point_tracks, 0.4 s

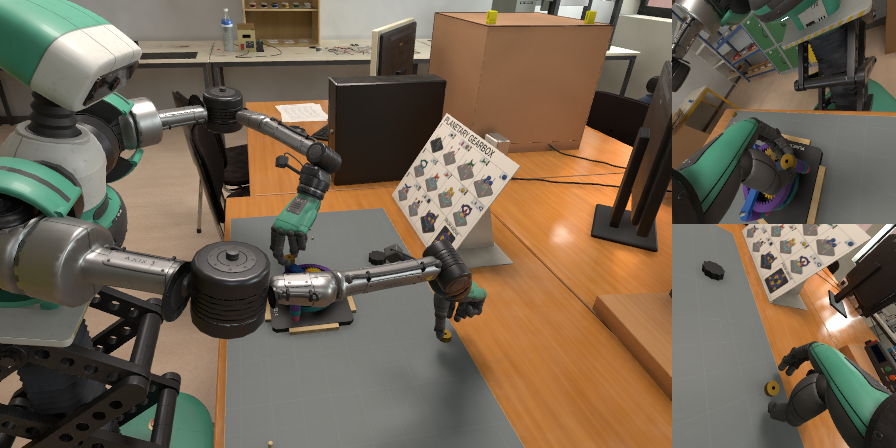R 213 189 889, -2 87 49, 57 -39 72, 48, tips 15 16 124, 24 78 126, 6 78 125, -10 40 66, -22 39 60. L -101 68 1001, -2 88 48, 56 -39 73, 17, tips 15 -30 124, 24 -62 126, 7 -63 125, -10 -43 56, -22 -42 51. Base. Camera 1377, 2 -87 -49
0: (455.4, 270.1, 0.831)
1: (439.0, 331.7, 0.865)
2: (453.1, 312.5, 0.914)
3: (0.015, 0.016, 0.124)
4: (0.024, 0.078, 0.126)
5: (0.006, 0.078, 0.125)
6: (-0.010, 0.040, 0.066)
7: (-0.022, 0.039, 0.060)
10: (286.6, 204.9, 0.943)
11: (293.4, 251.1, 1.014)
12: (282.5, 258.6, 0.987)
13: (0.015, -0.030, 0.124)
14: (0.024, -0.062, 0.126)
15: (0.007, -0.063, 0.125)
16: (-0.010, -0.043, 0.056)
17: (-0.022, -0.042, 0.051)
base: (0.000, 0.000, 0.000)

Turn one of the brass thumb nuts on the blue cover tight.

0: (455.5, 270.2, 0.831)
1: (439.0, 331.8, 0.865)
2: (453.1, 312.6, 0.913)
5: (0.006, 0.079, 0.125)
6: (-0.010, 0.040, 0.067)
7: (-0.021, 0.039, 0.060)
10: (286.3, 205.4, 0.942)
11: (290.9, 250.4, 1.017)
12: (285.0, 260.4, 0.982)
13: (0.016, -0.028, 0.124)
14: (0.024, -0.064, 0.126)
15: (0.007, -0.065, 0.125)
16: (-0.010, -0.044, 0.056)
17: (-0.021, -0.041, 0.051)
